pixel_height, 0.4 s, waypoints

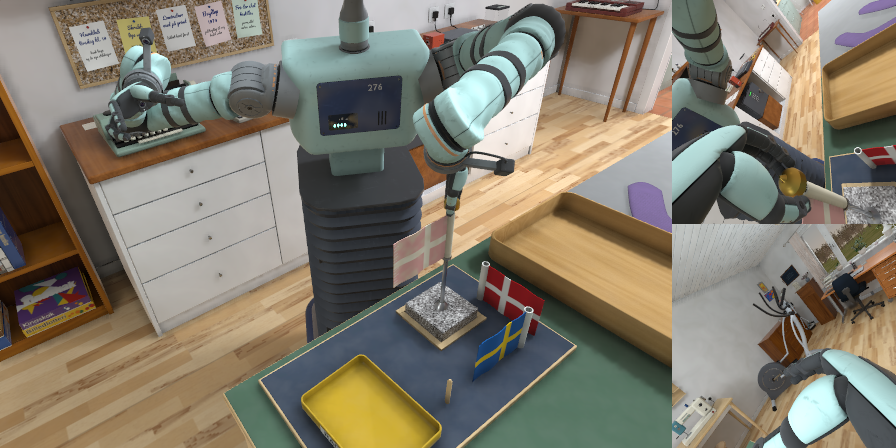R -296 240 652, 76 9 -65, -65 12 -75, 81, tips 13 -10 103, 18 89 104, 3 90 105. L 166 408 626, -1 100 1, -29 1 -96, 31, tips 13 -18 104, 20 -61 106, 5 -61 105. Base. Camera 689, -4 57 82, 100 6 0

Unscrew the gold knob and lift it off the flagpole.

R151114449500500500500 L452201282498600499501t500500501i500499500m500499500 B500500500
